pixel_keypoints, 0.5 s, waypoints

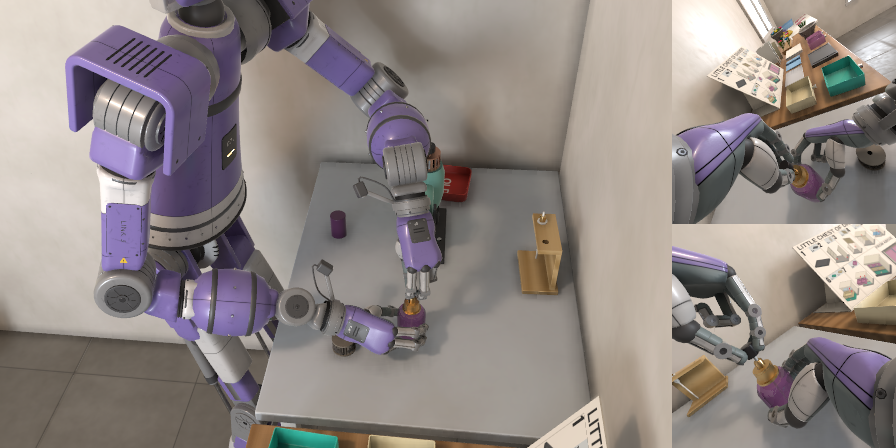R 136 181 1372, 73 -2 69, 60 49 -63, 45, tips 15 17 124, 24 77 125, 6 77 125, -10 43 56. L 135 114 1320, 4 76 65, -23 -62 75, 7, tips 16 -36 124, 24 -58 125, 6 -58 124, -10 -43 56. Base. Camera 1075, -5 -76 -65

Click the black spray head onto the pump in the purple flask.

R527656500562633497581656503t502530492i499485497m500486496r500500500 L576521503574591501574603505t502477491i498512495m499511496r500500500 B500500500
